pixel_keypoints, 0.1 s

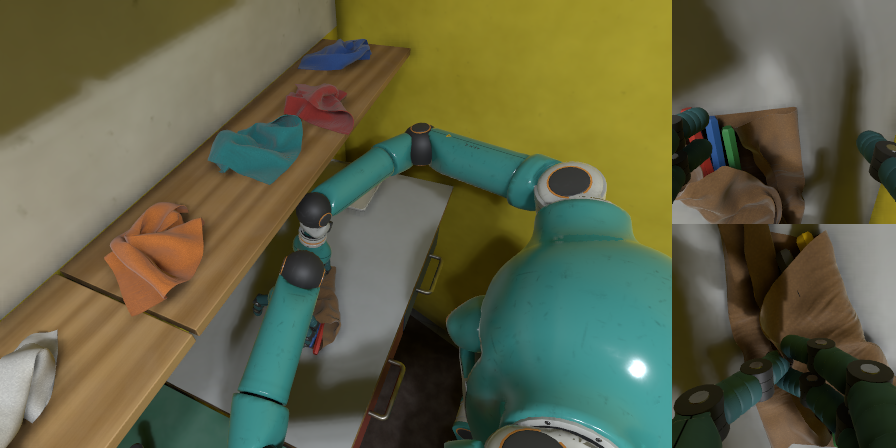R -62 126 972, -8 65 75, 90 36 -22, 0, tips 0 -5 147, 12 6 148, -12 0 147. L -113 211 845, -25 57 79, -88 -48 7, 98, tips 0 58 146, 12 -57 147, -12 -57 147. Base. Camera 1659, -7 -70 -71

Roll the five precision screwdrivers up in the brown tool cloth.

R486524491479567492486572493t500509496i500492496m500495498 L455612500421626500471670500t500500500i500500500m500500500 B500500500
